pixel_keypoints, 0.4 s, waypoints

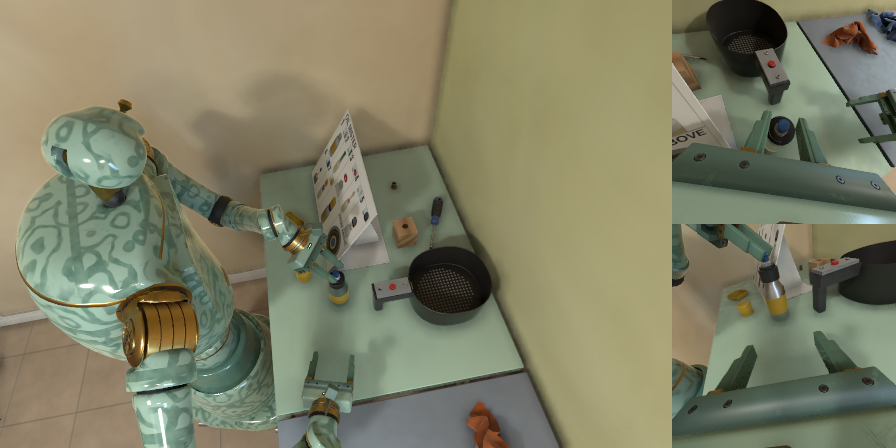R -6 337 981, 14 -60 79, 99 5 -14, 80. L -2 124 1024, 72 61 34, -41 76 -50, 35. Base. Camera 1071, -8 -57 -82

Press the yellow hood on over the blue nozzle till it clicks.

R489769500 L462526496491585492502551500 B500500500
